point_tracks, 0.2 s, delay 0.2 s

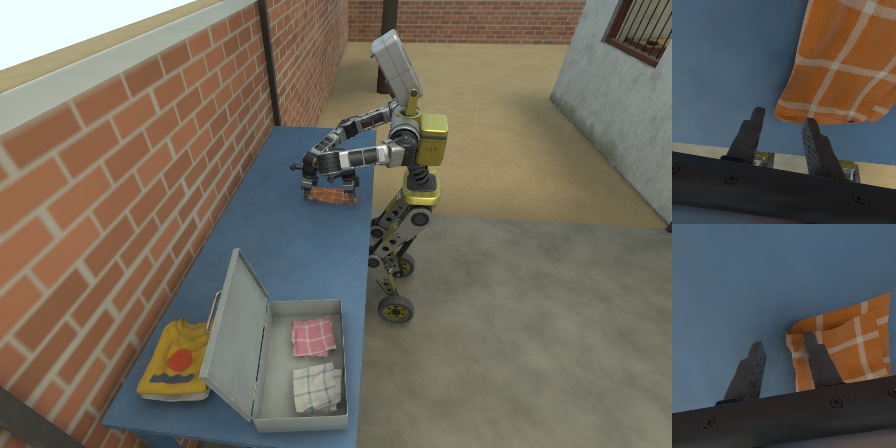R -142 -141 1676, -15 69 71, 15 -69 71, 40. L 82 -123 1648, 20 72 66, 15 -69 71, 40. Base. Camera 1013, -1 -76 -65
0: (308.2, 174.4, 1.591)
1: (304.6, 197.9, 1.654)
2: (307.2, 190.1, 1.697)
10: (347.8, 177.0, 1.569)
11: (352.9, 193.4, 1.670)
12: (351.4, 201.4, 1.627)
base: (0.000, 0.000, 0.000)

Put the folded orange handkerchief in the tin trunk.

0: (308.6, 165.7, 1.584)
1: (304.1, 190.3, 1.639)
2: (308.2, 183.8, 1.684)
10: (348.0, 170.0, 1.552)
11: (353.2, 188.1, 1.648)
12: (350.4, 195.5, 1.605)
